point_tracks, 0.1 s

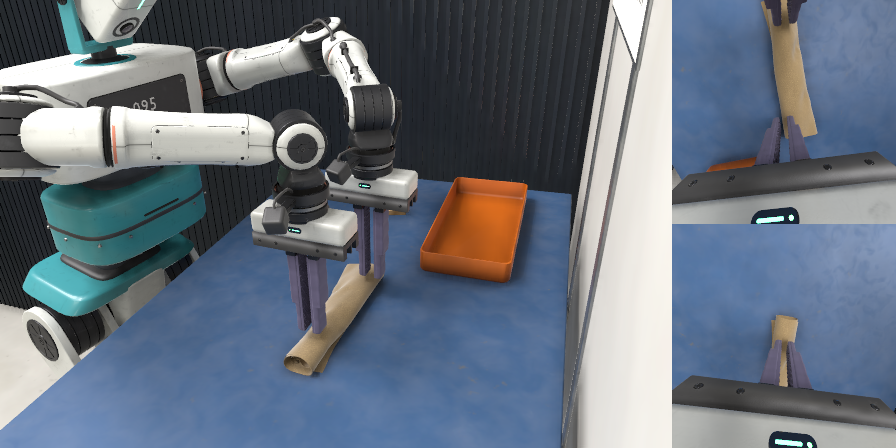R -33 132 766, 5 89 45, -91 -15 39, 11. L 58 69 887, 4 88 46, -91 -16 39, 13. Base. Camera 515, -5 -89 -45
0: (304.5, 242.8, 0.712)
1: (321.0, 321.8, 0.760)
2: (301.2, 317.0, 0.772)
10: (370.2, 198.0, 0.831)
11: (361.7, 264.2, 0.893)
12: (381.1, 268.2, 0.880)
base: (0.000, 0.000, 0.000)

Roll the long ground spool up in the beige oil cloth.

0: (321.5, 249.2, 0.705)
1: (336.8, 328.4, 0.753)
2: (316.5, 323.5, 0.765)
10: (362.5, 203.9, 0.842)
11: (355.0, 269.2, 0.904)
12: (374.1, 273.1, 0.891)
